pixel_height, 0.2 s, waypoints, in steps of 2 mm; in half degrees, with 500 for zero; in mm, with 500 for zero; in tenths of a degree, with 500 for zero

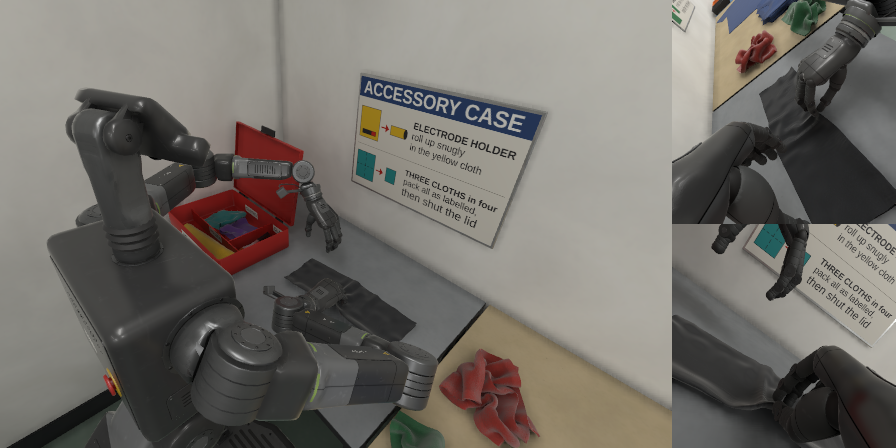R 24 719 682, 31 85 43, 56 -53 64, 0, tips 16 44 121, 21 57 125, 4 58 125, -12 53 122, -28 55 110. L -22 616 830, -7 100 5, -75 -9 66, 79, tips 14 1 124, 21 -94 125, 4 -94 126, -13 -94 122, -28 -96 107. Base. Camera 1559, 3 55 83, 100 -5 0

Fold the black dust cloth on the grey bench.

R329301415497500502500t502514494i499489496m500495498r500500500l500501500 L318240471500500500501t500499500i500501500m500500500r500501500l501500500 B500500500
